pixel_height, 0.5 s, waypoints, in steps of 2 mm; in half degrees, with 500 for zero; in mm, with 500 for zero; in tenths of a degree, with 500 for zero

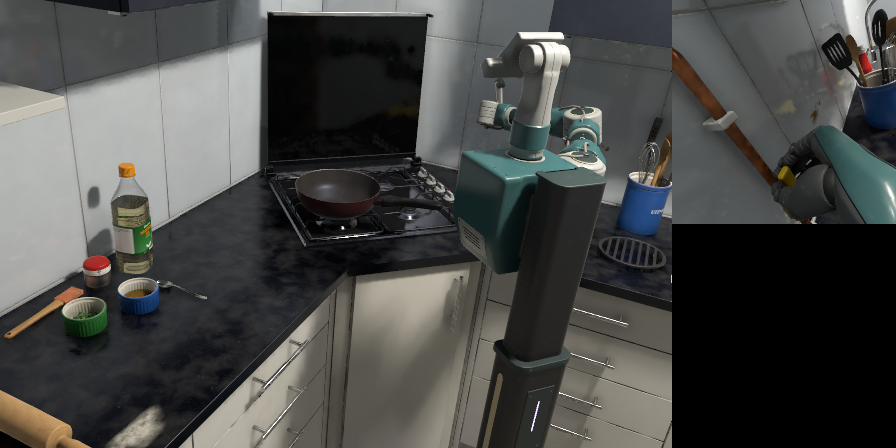R 651 613 2045, 25 43 87, 96 -4 -26, 3, tips 15 38 123, 21 54 124, 4 59 124, -13 61 121, -28 58 109. Base. Camera 1751, 2 45 89, 100 -6 0

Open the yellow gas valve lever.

R521121570501500501502t500499500i500501500m499501500r500501500l500500500 B500500500
